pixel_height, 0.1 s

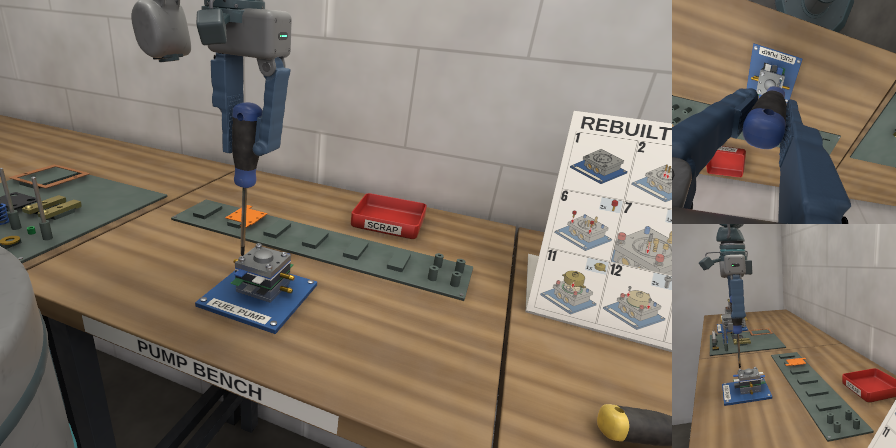R -110 151 531, -1 100 0, -92 -1 40, 31. Base. Camera 372, 3 43 90, 100 -7 0

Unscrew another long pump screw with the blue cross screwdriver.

R239140221500559500469 B500500500
